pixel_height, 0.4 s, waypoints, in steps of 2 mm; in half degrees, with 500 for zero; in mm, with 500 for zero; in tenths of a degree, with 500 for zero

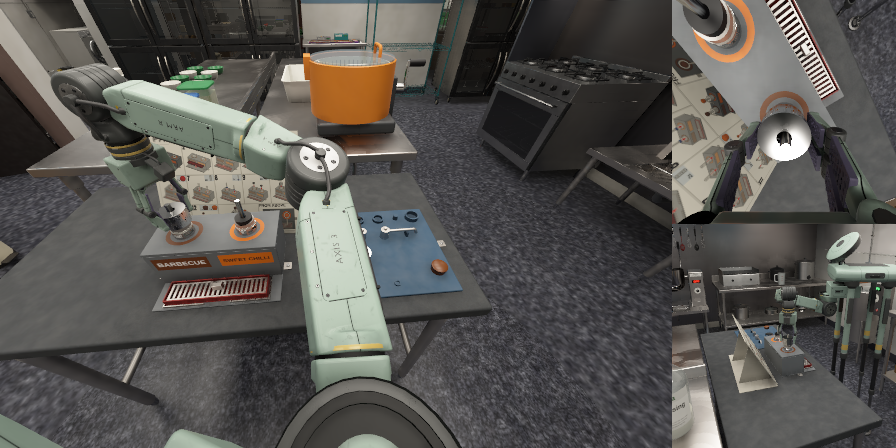R -371 350 404, 0 100 0, -48 0 -88, 56. Base. Camera 1335, 0 69 72, 100 0 0

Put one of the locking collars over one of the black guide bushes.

R176218483500500500492
